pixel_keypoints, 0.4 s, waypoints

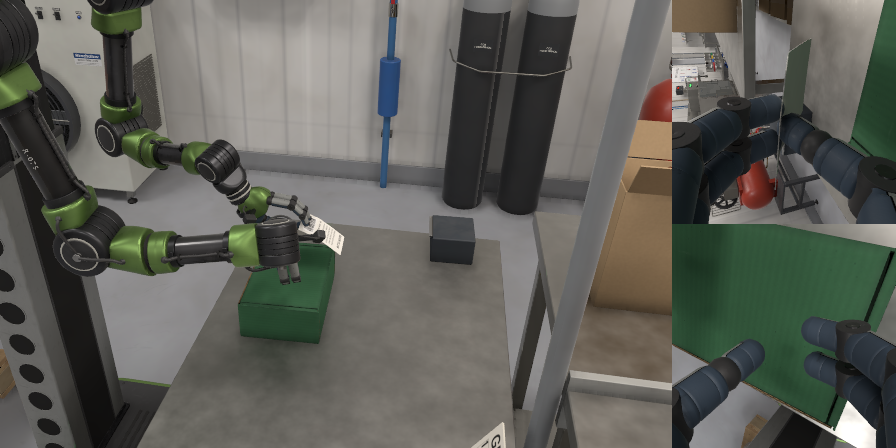R -98 90 1330, 7 52 85, 16 84 -52, 22, tips 0 -20 145, 12 19 146, -12 19 146. L -76 -4 1438, 93 35 10, -35 75 56, 0, tips 0 5 145, 12 -9 146, -12 -8 146. Base. Camera 943, 1 -85 -52

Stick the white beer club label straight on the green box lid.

R453522504458546506458575506t500500500i500500500m500499500 L389493482437530481441516478t500492496i500505498m500506498 B500500501
